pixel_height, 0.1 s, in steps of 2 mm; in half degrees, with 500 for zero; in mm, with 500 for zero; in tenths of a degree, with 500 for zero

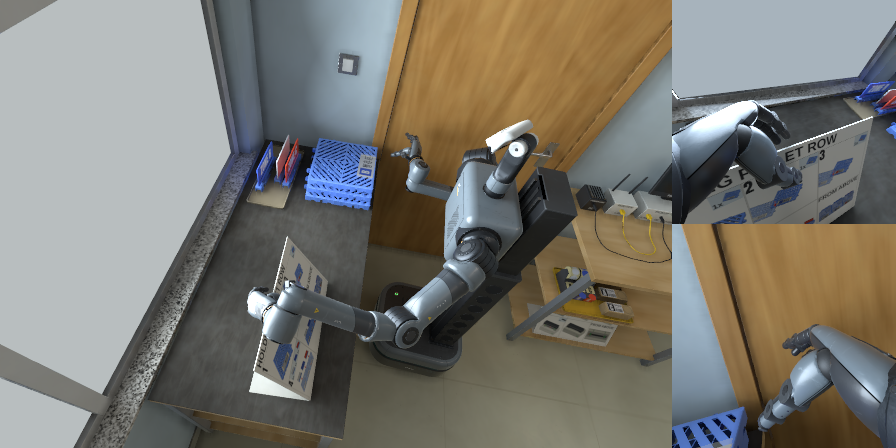R 389 1020 1264, -49 50 71, 60 -40 69, 96, tips 17 -13 122, 29 106 123, 6 107 125, -18 107 121. L -102 933 451, 28 76 59, 96 -19 -22, 48, tips 17 -10 124, 26 -73 125, 6 -76 125, -15 -76 121. Base. Camera 1996, 7 79 61, 100 -8 0

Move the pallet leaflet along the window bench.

R400145488 L273294530500500500492t500496500i500505500m500505500r500505500 B500500500
